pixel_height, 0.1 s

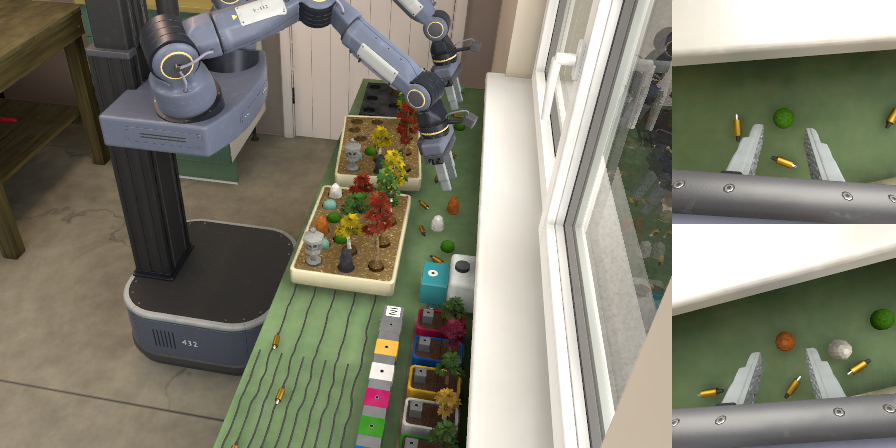R 267 830 1282, 32 94 -12, -36 0 -93, 46. L 345 834 1694, 32 94 -12, -36 0 -93, 42. Base. Camera 917, 0 60 80, 100 -1 0

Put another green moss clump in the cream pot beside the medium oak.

R448178087 L457109060
